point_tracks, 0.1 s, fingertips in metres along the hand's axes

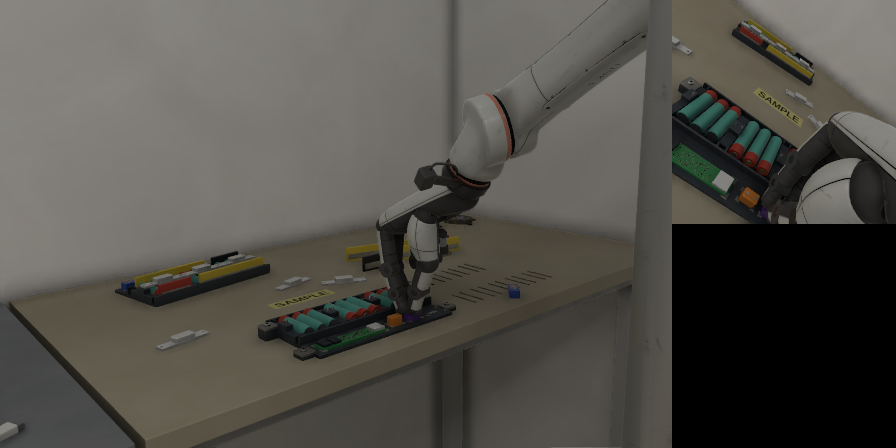R 109 112 975, 2 98 21, -61 -16 78, 0, tips 22 61 176, 34 70 177, 9 71 175, -14 58 84, -31 58 76. Base. Camera 1149, -3 -98 -21
0: (410.1, 219.3, 0.950)
1: (414.8, 301.7, 0.968)
2: (405.2, 298.3, 0.983)
3 thumb: (0.022, 0.061, 0.176)
4 index: (0.034, 0.070, 0.177)
5 middle: (0.009, 0.071, 0.175)
6 ring: (-0.014, 0.058, 0.084)
7 little: (-0.031, 0.058, 0.076)
base: (0.000, 0.000, 0.000)

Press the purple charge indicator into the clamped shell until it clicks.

0: (409.9, 216.2, 0.950)
1: (414.9, 298.8, 0.967)
2: (405.3, 295.6, 0.982)
3 thumb: (0.025, 0.093, 0.161)
4 index: (0.029, 0.056, 0.171)
5 middle: (0.008, 0.059, 0.170)
6 ring: (-0.014, 0.059, 0.081)
7 little: (-0.031, 0.059, 0.073)
